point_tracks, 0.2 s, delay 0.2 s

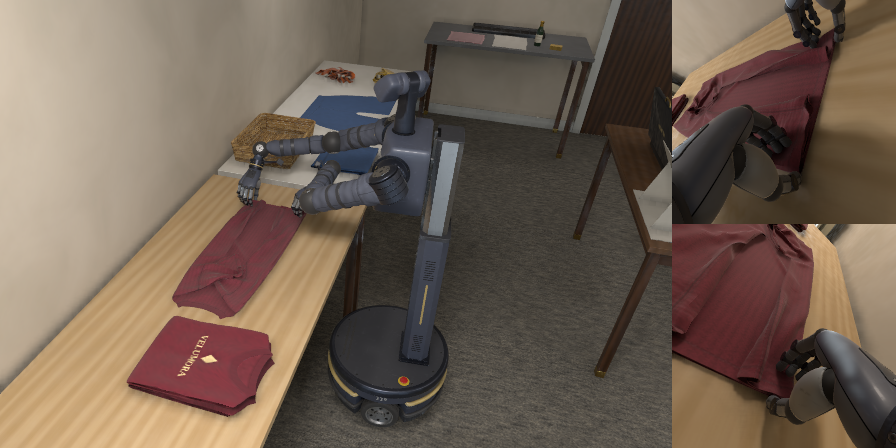R -357 -98 2328, -7 86 50, -36 45 -82, 33, tips 15 21 125, 21 69 125, 4 70 125, -12 69 122, -28 69 109. L -140 -54 2278, -11 84 53, 91 -13 40, 33, tips 15 -21 124, 21 -70 125, 4 -69 125, -13 -69 122, -28 -72 110. Base. Camera 1254, 4 -83 -56
0: (251.4, 174.7, 2.268)
1: (254.6, 197.6, 2.350)
2: (248.6, 202.7, 2.306)
3: (0.015, 0.021, 0.125)
4: (0.021, 0.069, 0.125)
5: (0.004, 0.070, 0.125)
6: (-0.012, 0.069, 0.122)
7: (-0.028, 0.069, 0.109)
10: (304.0, 185.1, 2.214)
11: (307.6, 209.4, 2.289)
12: (295.7, 211.0, 2.267)
13: (0.015, -0.021, 0.124)
14: (0.021, -0.070, 0.125)
15: (0.004, -0.069, 0.125)
16: (-0.013, -0.069, 0.122)
17: (-0.028, -0.072, 0.110)
base: (0.000, 0.000, 0.000)

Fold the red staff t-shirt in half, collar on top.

0: (250.6, 176.4, 2.267)
1: (253.1, 200.0, 2.343)
2: (248.7, 203.8, 2.311)
3: (0.015, 0.029, 0.125)
4: (0.021, 0.060, 0.126)
5: (0.004, 0.063, 0.126)
6: (-0.012, 0.061, 0.122)
7: (-0.028, 0.061, 0.109)
10: (302.5, 186.2, 2.215)
11: (304.9, 210.8, 2.287)
12: (295.0, 212.0, 2.268)
13: (0.015, -0.022, 0.124)
14: (0.021, -0.062, 0.125)
15: (0.004, -0.060, 0.126)
16: (-0.013, -0.060, 0.122)
17: (-0.027, -0.062, 0.110)
